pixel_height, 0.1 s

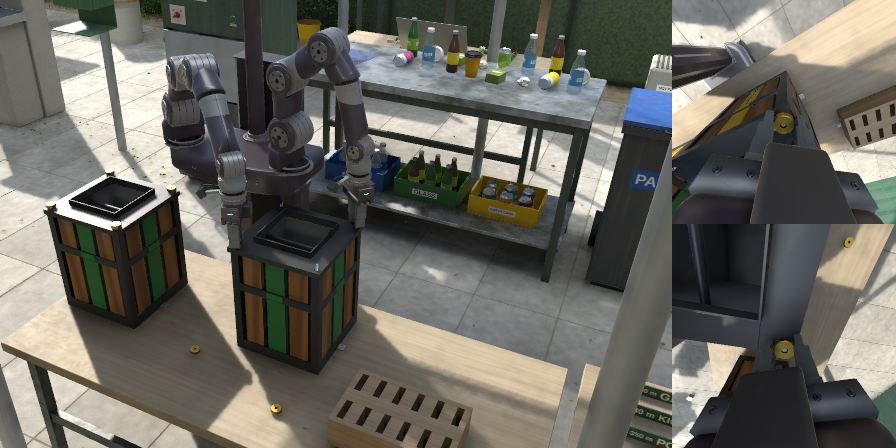R -249 951 1492, 0 100 0, -8 0 -100, 28. L 79 949 1606, 0 100 0, 43 0 -90, 29. Base. Camera 1323, 1 51 86, 100 -2 0

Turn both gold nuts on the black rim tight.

R235239372500553500473 L356219374499554500471 B500500500
